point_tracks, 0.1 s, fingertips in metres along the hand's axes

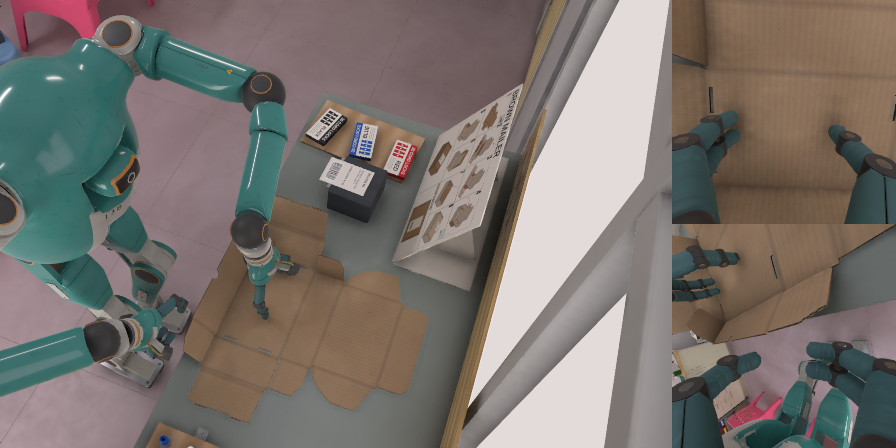R -337 205 1390, 35 -1 94, -49 85 20, 44, tips 0 -32 135, 12 29 130, -12 29 130. L -137 150 1478, 14 58 80, -34 79 -51, 100, tips 0 59 146, 12 -58 147, -12 -58 147. Base. Camera 1358, 6 -53 -84
0: (139.1, 329.9, 1.277)
1: (181.7, 307.9, 1.383)
2: (168.2, 333.1, 1.396)
3 thumb: (0.000, -0.032, 0.135)
4 index: (0.012, 0.029, 0.130)
5 middle: (-0.012, 0.029, 0.130)
10: (261.7, 261.1, 1.381)
11: (263.3, 312.8, 1.447)
12: (283.9, 267.8, 1.508)
13 thumb: (0.000, 0.059, 0.146)
14 index: (0.012, -0.058, 0.147)
15 middle: (-0.012, -0.058, 0.147)
base: (0.000, 0.000, 0.000)

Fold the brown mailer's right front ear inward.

0: (148.1, 336.4, 1.294)
1: (189.8, 315.1, 1.399)
2: (178.1, 336.3, 1.411)
3 thumb: (0.000, -0.026, 0.131)
4 index: (0.012, 0.024, 0.128)
5 middle: (-0.012, 0.024, 0.128)
10: (261.8, 261.3, 1.382)
11: (263.3, 313.0, 1.448)
12: (283.9, 268.0, 1.510)
13 thumb: (0.000, 0.059, 0.145)
